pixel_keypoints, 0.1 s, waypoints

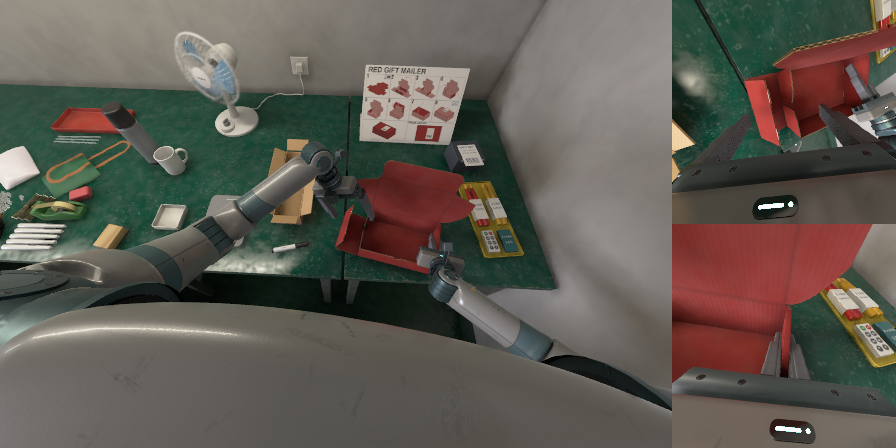R 356 52 878, 24 -44 87, 96 23 -14, 9. L 55 -29 819, 40 54 74, 86 5 -50, 128. Base. Camera 831, 0 -47 -88

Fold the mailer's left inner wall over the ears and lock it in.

R598552527594522519599524521 L503472565537504558500501556 B500501500
